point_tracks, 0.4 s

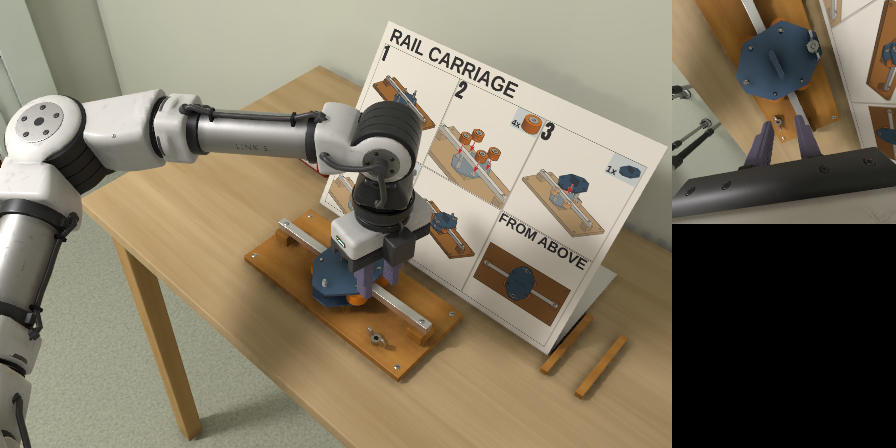R 53 71 839, 0 69 72, 84 -40 38, 30. Base. Camera 748, 0 -70 -71
0: (381.3, 212.5, 0.752)
1: (360.7, 288.1, 0.829)
2: (392.9, 271.1, 0.848)
base: (0.000, 0.000, 0.000)

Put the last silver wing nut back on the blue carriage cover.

0: (380.1, 256.8, 0.759)
1: (360.8, 329.4, 0.834)
2: (390.7, 309.5, 0.856)
